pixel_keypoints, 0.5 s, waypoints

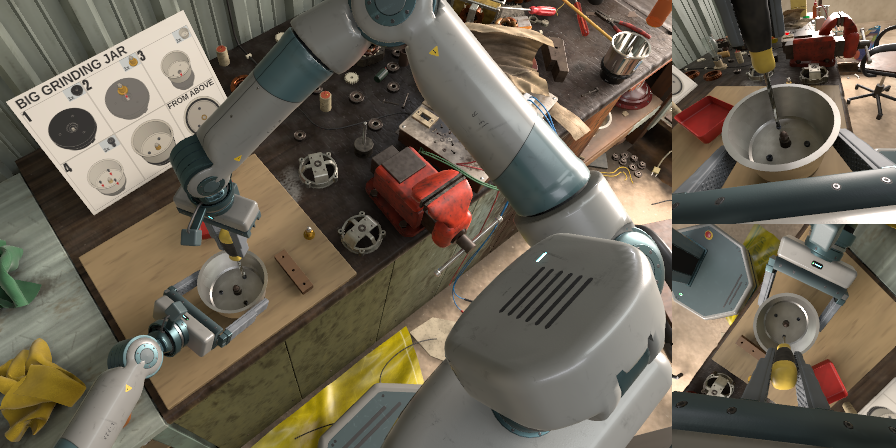R -191 40 974, 0 47 88, -93 -33 18, 29. L -201 130 1081, 52 -37 77, 80 53 -29, 122. Base. Camera 1080, 0 -48 -88

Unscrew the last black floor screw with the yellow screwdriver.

R384486503400528510392536495 L359637500426620501379566499 B500500500
